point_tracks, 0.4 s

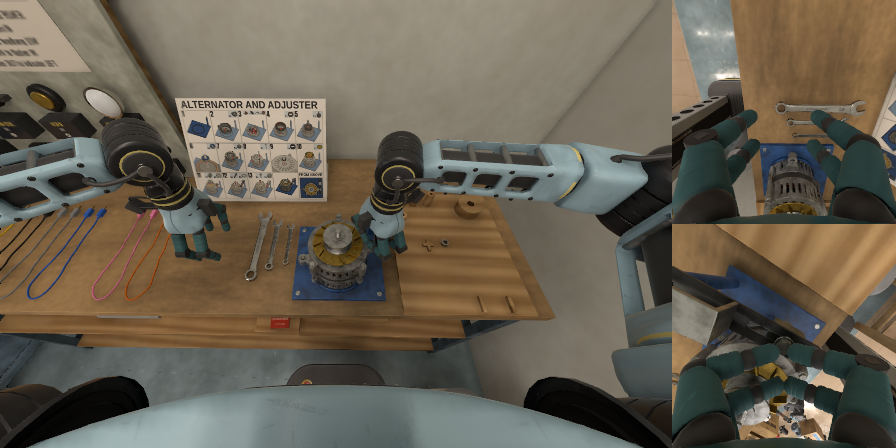R 84 42 514, -3 59 81, 50 71 -50, 6, tips 19 -11 108, 19 11 108, -19 7 108, -19 -8 108. L -258 34 485, 0 58 82, 1 -82 58, 55, tips 19 35 132, 19 -36 131, -19 -35 131, -19 35 131. Base. Head 0 54. Camera 578, 0 -58 -81
0: (384.1, 206.9, 0.418)
1: (369.8, 237.6, 0.521)
2: (376.7, 246.4, 0.508)
3: (0.019, -0.011, 0.108)
4: (0.019, 0.011, 0.108)
5: (-0.019, 0.007, 0.108)
6: (-0.019, -0.008, 0.108)
10: (179.5, 201.8, 0.387)
11: (216.4, 224.5, 0.507)
12: (205.1, 255.4, 0.463)
13: (0.019, 0.035, 0.132)
14: (0.019, -0.036, 0.131)
15: (-0.019, -0.035, 0.131)
16: (-0.019, 0.035, 0.131)
base: (0.000, 0.000, 0.000)
head: (0.001, 0.950)

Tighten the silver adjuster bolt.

0: (383.4, 207.0, 0.418)
1: (367.6, 235.6, 0.525)
2: (377.9, 248.8, 0.505)
3: (0.019, -0.017, 0.109)
4: (0.019, 0.019, 0.109)
5: (-0.019, 0.016, 0.109)
6: (-0.019, -0.016, 0.108)
10: (179.3, 201.7, 0.387)
11: (216.1, 224.5, 0.507)
12: (204.9, 255.3, 0.464)
13: (0.019, 0.036, 0.131)
14: (0.019, -0.035, 0.131)
16: (-0.019, 0.034, 0.131)
head: (0.000, 0.950)
